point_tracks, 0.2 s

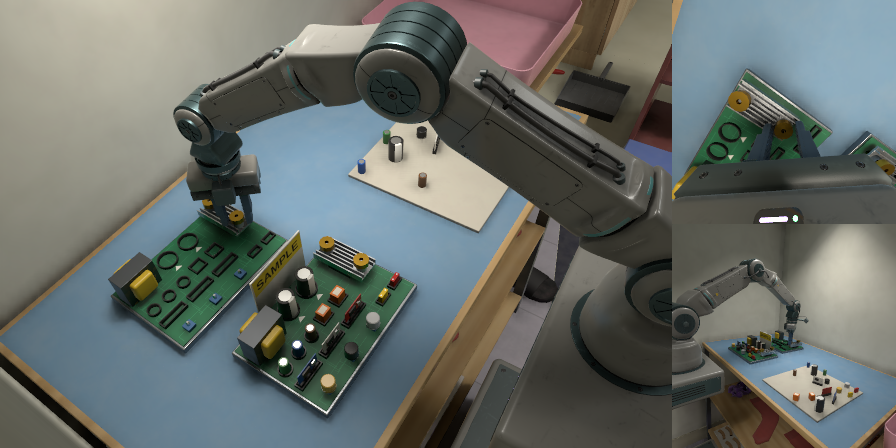R -174 -13 971, 7 65 76, 99 -12 1, 32. Base. Camera 774, -6 -65 -76
0: (220.3, 165.9, 0.879)
1: (220.9, 217.2, 0.970)
2: (250.3, 213.7, 0.971)
base: (0.000, 0.000, 0.000)

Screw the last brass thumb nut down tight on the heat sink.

0: (220.1, 165.9, 0.880)
1: (220.7, 218.2, 0.969)
2: (250.1, 212.7, 0.973)
